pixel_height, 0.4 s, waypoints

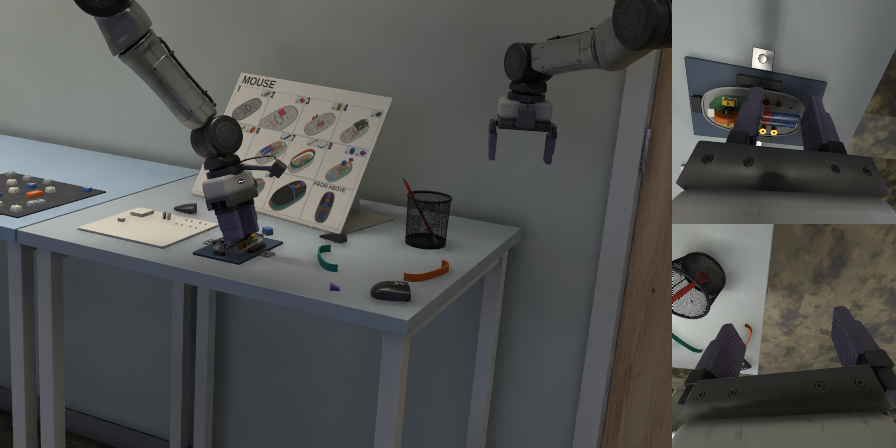R 370 345 1792, 0 100 0, 100 0 -8, 94. L -142 495 1680, 30 94 -15, -43 -1 -90, 43. Base. Camera 542, 2 27 96, 100 -6 0

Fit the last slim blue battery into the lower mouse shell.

R519153197501500501500 L240234038500499499490 B500500500
